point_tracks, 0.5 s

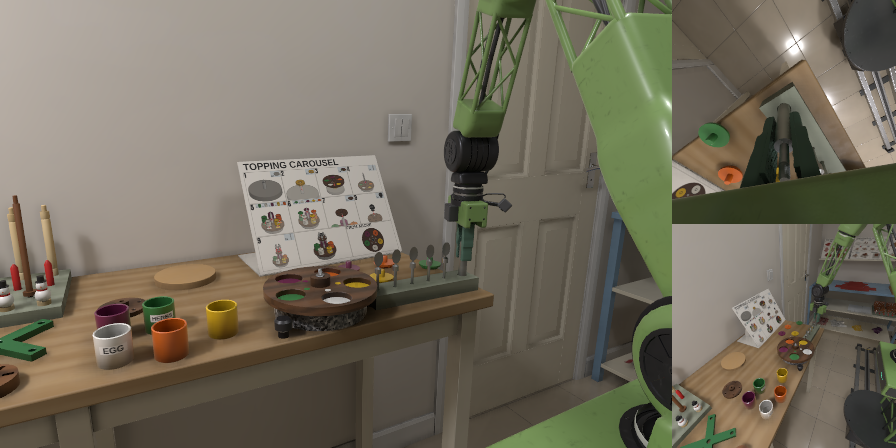R 285 81 1005, 0 97 23, 10 23 -97, 16. Base. Camera 376, 0 -97 -23
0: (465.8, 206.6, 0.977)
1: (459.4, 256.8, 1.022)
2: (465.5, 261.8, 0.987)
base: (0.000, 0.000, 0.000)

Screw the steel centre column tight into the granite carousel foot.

0: (466.9, 177.6, 0.962)
1: (461.6, 230.7, 1.000)
2: (465.1, 233.0, 0.980)
